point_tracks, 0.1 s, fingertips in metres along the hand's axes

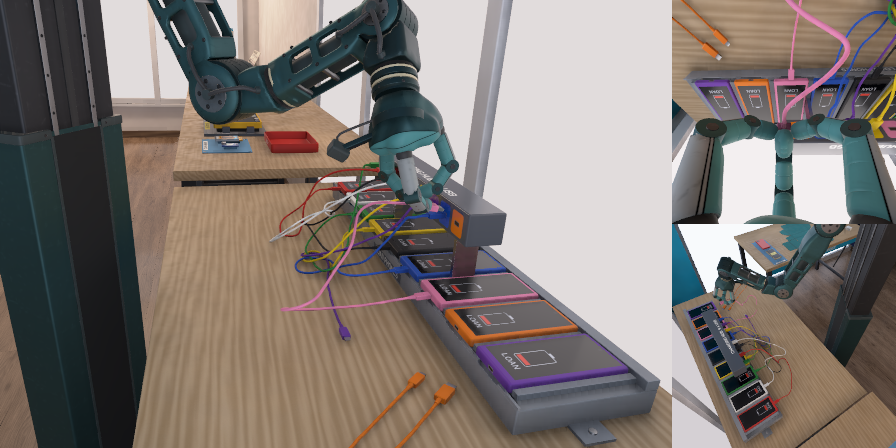R 126 -27 695, 34 84 41, 27 -51 82, 11, tips 0 -17 137, 15 9 137, 6 -4 127. Base. Camera 412, 4 -93 -36
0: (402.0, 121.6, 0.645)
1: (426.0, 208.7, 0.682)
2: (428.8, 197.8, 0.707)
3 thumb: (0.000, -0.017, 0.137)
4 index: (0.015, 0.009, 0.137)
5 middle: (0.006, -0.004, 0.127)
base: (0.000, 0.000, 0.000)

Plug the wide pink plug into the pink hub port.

0: (422.4, 117.6, 0.656)
1: (444.9, 201.5, 0.699)
2: (446.0, 194.6, 0.715)
3 thumb: (0.000, -0.004, 0.128)
4 index: (-0.003, -0.001, 0.123)
5 middle: (0.007, -0.005, 0.126)
